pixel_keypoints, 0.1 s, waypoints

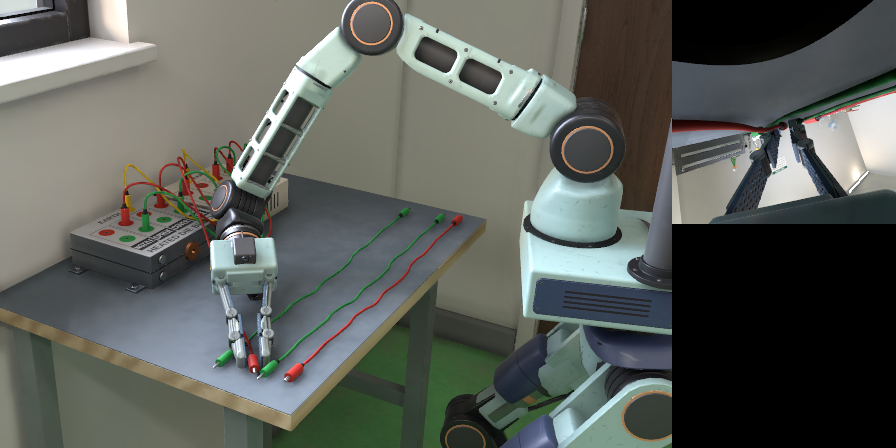R -114 171 1143, 15 72 -68, 98 -4 18, 19. Base. Camera 640, 3 -91 -40

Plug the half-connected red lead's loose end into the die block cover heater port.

R409587500405688501427685500 B500500500
